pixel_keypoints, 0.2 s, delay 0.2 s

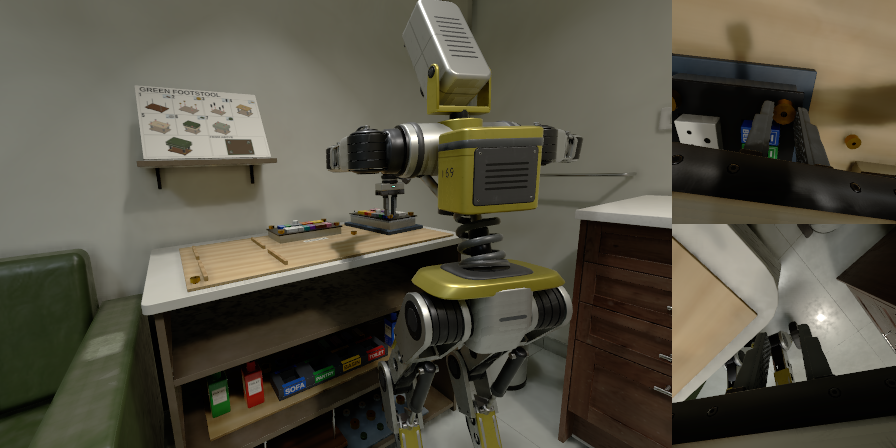R 503 -81 1152, 5 98 18, 100 -4 -2, 31. L 220 -46 1219, 4 98 18, -90 11 -43, 22. Base. Camera 1075, -4 -98 -18

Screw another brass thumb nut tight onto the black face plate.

R629420500 L552437500546481516559482484 B500500500
